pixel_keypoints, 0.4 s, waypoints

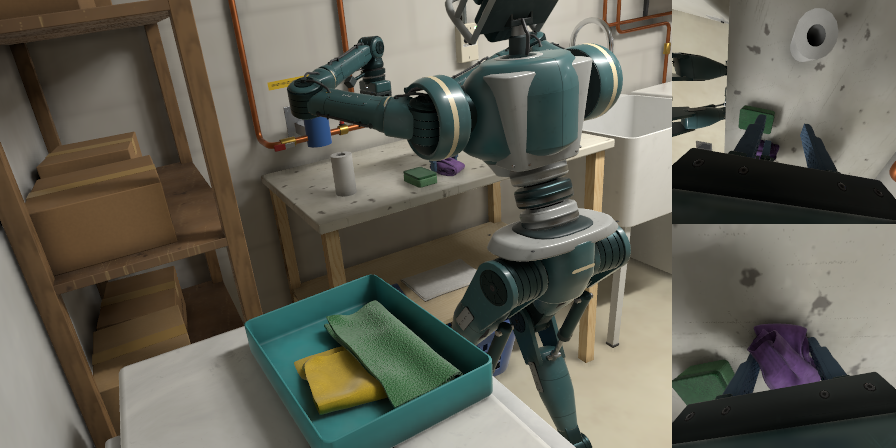R 339 -186 1632, 14 92 38, 91 -27 31, 65. L 124 -295 1517, 14 91 38, -38 -31 87, 49. Base. Camera 1390, -14 -92 -38

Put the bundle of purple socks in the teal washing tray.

R604354500597414502616407499
